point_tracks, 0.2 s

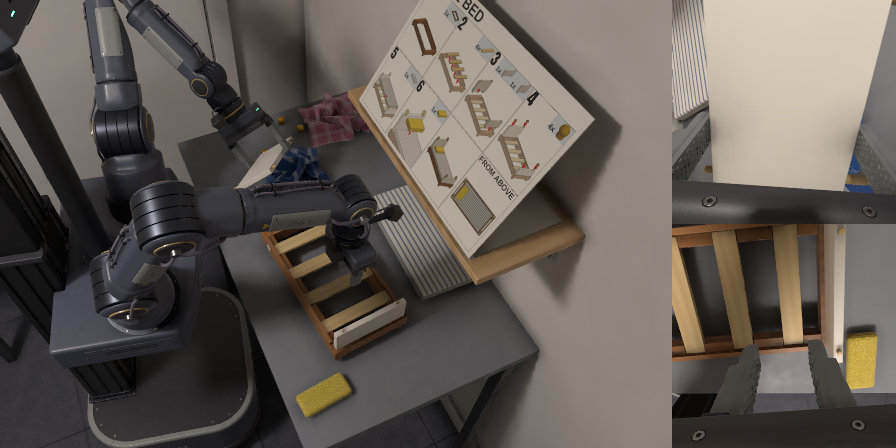R 26 93 1232, 0 59 81, 49 70 -51, 36. L -164 -165 1515, 58 74 34, -78 38 50, 104. Base. Camera 2019, 1 -59 -81
0: (349.8, 234.9, 1.135)
1: (341.4, 259.7, 1.246)
2: (355.7, 280.9, 1.218)
10: (235.6, 115.0, 1.474)
11: (248.5, 165.7, 1.546)
12: (286.0, 143.5, 1.484)
base: (0.000, 0.000, 0.000)

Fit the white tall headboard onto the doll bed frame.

0: (349.8, 234.9, 1.135)
1: (341.4, 259.7, 1.246)
2: (355.8, 280.8, 1.218)
10: (240.0, 119.5, 1.475)
11: (257.7, 169.9, 1.535)
12: (288.4, 147.8, 1.468)
